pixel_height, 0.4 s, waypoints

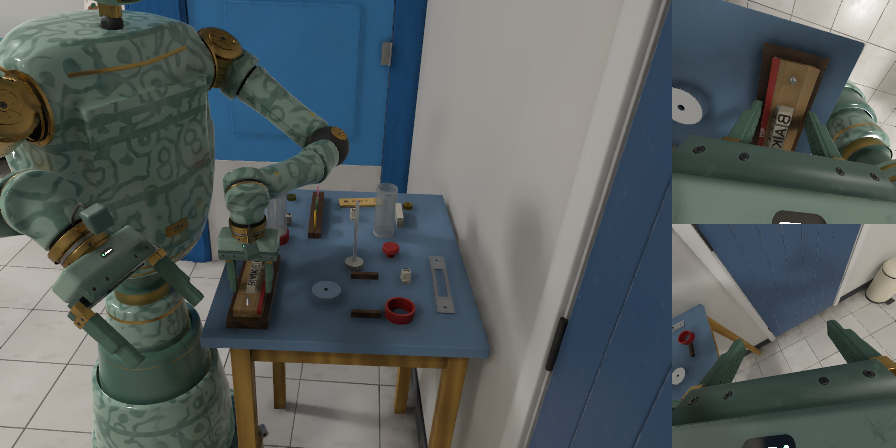R -194 450 514, 72 63 -28, -36 0 -93, 110. L -147 666 883, 0 100 -1, -100 0 2, 58. Base. Camera 717, 2 51 86, 100 -3 0

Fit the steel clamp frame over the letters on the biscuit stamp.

R164323267 L261265094500498500500 B500500500
